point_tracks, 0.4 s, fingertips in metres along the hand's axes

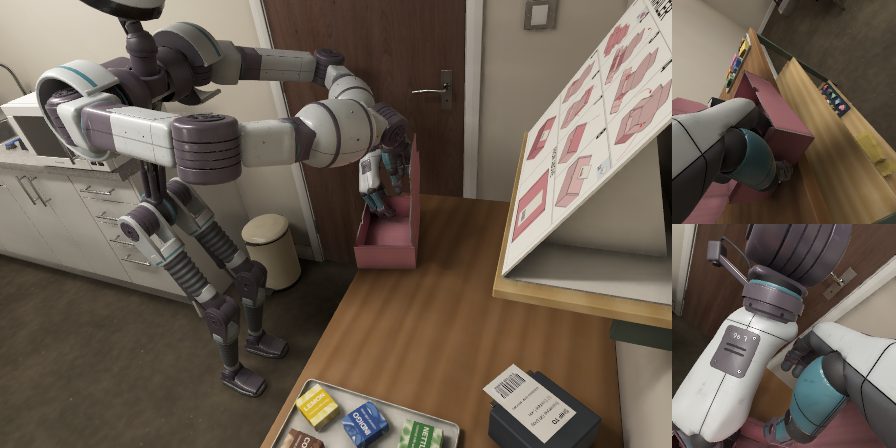R 191 -132 1225, 26 80 54, 28 -60 75, 76, tips 21 10 153, 30 106 155, 6 106 155. L 157 -50 1254, 58 70 41, 29 -65 70, 3, tips 23 -56 151, 30 -81 153, 6 -78 153. Base. Camera 1576, -16 -80 -58
0: (392.7, 140.9, 1.160)
1: (397.5, 186.8, 1.190)
2: (403.0, 169.7, 1.261)
3 thumb: (0.021, 0.010, 0.153)
4 index: (0.030, 0.106, 0.155)
5 middle: (0.006, 0.106, 0.155)
10: (365.3, 176.3, 1.204)
11: (388.2, 203.9, 1.262)
12: (386.6, 208.7, 1.246)
13 thumb: (0.023, -0.056, 0.151)
14 index: (0.030, -0.081, 0.153)
15 middle: (0.006, -0.078, 0.153)
base: (0.000, 0.000, 0.000)

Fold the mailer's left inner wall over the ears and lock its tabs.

0: (403.3, 145.9, 1.127)
1: (407.0, 193.1, 1.157)
2: (414.1, 175.2, 1.227)
3 thumb: (0.022, 0.009, 0.153)
10: (374.2, 181.4, 1.176)
11: (397.1, 210.4, 1.230)
12: (395.4, 214.7, 1.216)
13 thumb: (0.024, -0.082, 0.138)
14 index: (0.029, -0.065, 0.148)
15 middle: (0.007, -0.064, 0.147)
